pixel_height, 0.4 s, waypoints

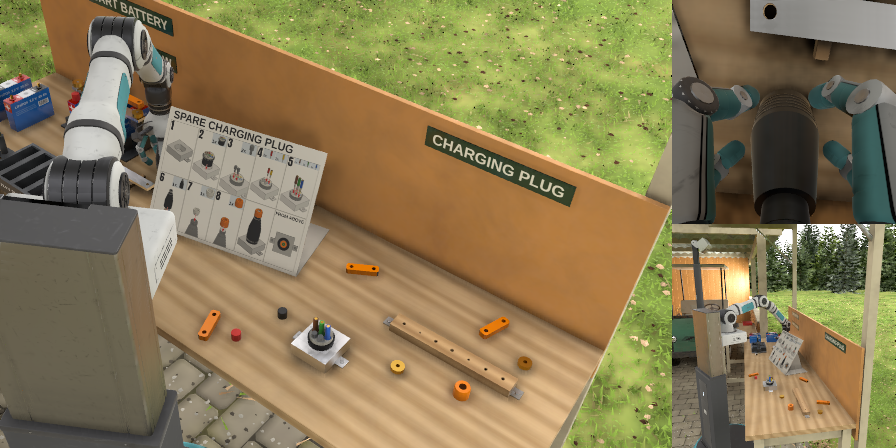R -401 1158 1616, 0 100 0, -11 0 99, 76, tips 0 -46 147, 43 -14 147, 27 37 147, -27 37 147, -44 -14 147. Base. Camera 1207, 3 65 76, 100 -5 0

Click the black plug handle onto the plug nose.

R165156049500500500490t500506500i495501500m497495500r503496500l505502500 B500500500
